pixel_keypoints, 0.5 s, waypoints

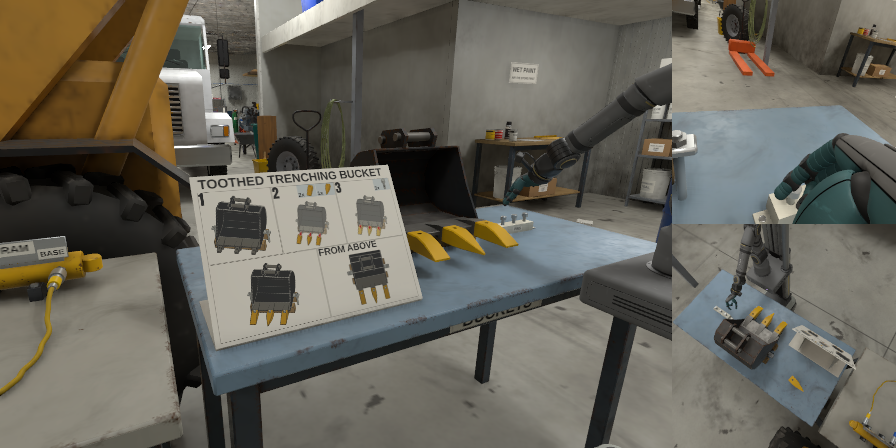R 509 -68 1170, -50 77 39, 33 -24 91, 16, tips 13 19 104, 13 60 105, 5 36 62. Base. Camera 378, 0 -96 -27

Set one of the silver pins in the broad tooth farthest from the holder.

R700420592678465553670461559t500499500i500501500m500500500 B500500500
